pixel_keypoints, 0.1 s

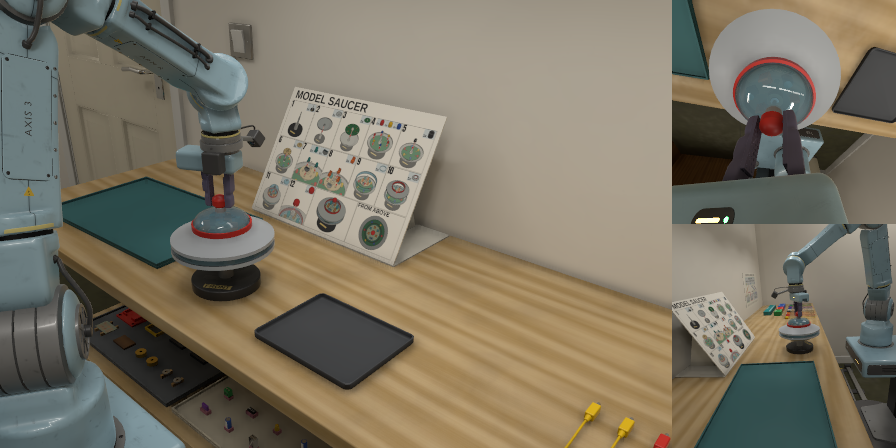R -187 -41 1039, 0 91 41, 96 12 -27, 25. Base. Camera 552, 0 -91 -41

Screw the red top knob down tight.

R385360500385461497395463503
